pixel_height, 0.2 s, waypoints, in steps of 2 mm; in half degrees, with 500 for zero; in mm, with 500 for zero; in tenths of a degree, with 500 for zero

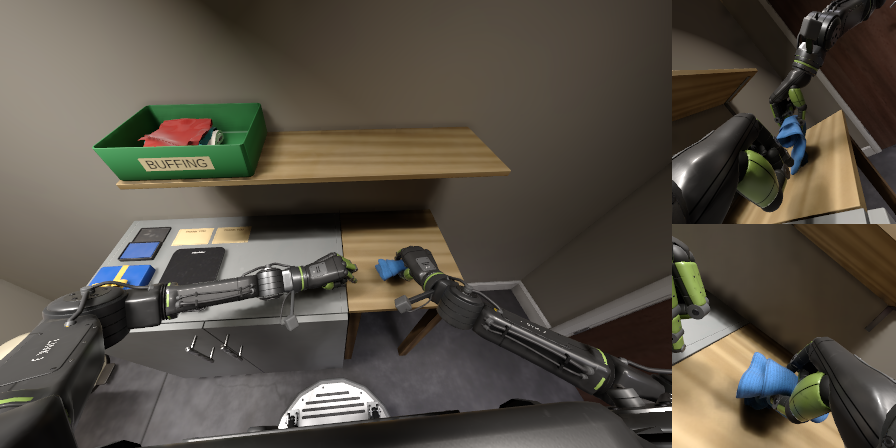R 179 557 339, -14 90 41, -16 -42 89, 5, tips 16 31 124, 16 57 125, 7 45 63, -10 43 56, -22 42 51. L 46 563 298, 64 74 21, -71 67 -22, 0, tips 21 -44 80, 18 -48 124, 6 -43 74, -10 -40 66, -22 -38 60. Base. Camera 1442, 0 74 67, 100 0 0

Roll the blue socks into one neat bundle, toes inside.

R398274433484500498495t501510497i502490496m500500500r500500500l500500500 L352279439t500499501i500500500m500500500r500500500l500500500 B500500500
